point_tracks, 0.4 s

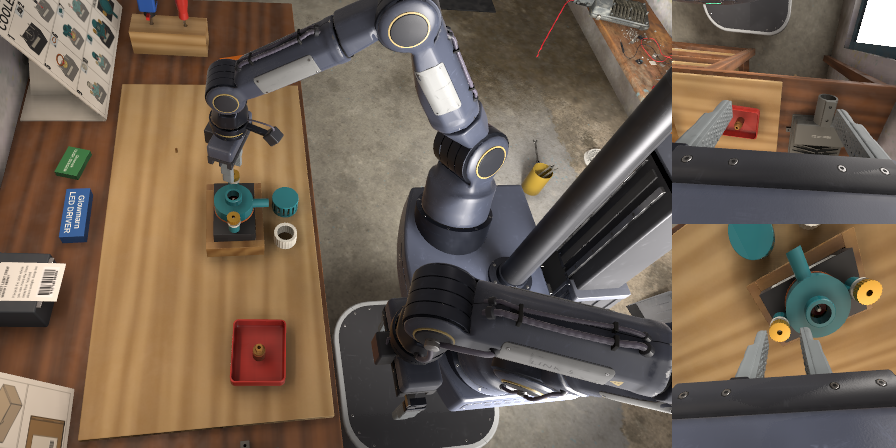R -208 -112 1062, -13 52 85, -26 81 -53, 34. L 80 200 734, -12 52 84, 12 85 -51, 110. Base. Camera 1013, 12 -52 -84
0: (228.8, 127.5, 0.960)
1: (236.2, 157.5, 1.076)
2: (226.5, 177.6, 1.048)
10: (414.4, 338.2, 0.632)
11: (401.3, 416.1, 0.700)
12: (385.1, 322.9, 0.767)
base: (0.000, 0.000, 0.000)

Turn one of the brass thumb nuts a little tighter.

0: (229.2, 133.5, 0.983)
1: (232.7, 161.7, 1.099)
2: (230.5, 182.8, 1.071)
10: (414.2, 337.7, 0.632)
11: (401.2, 415.8, 0.700)
12: (384.9, 322.7, 0.767)
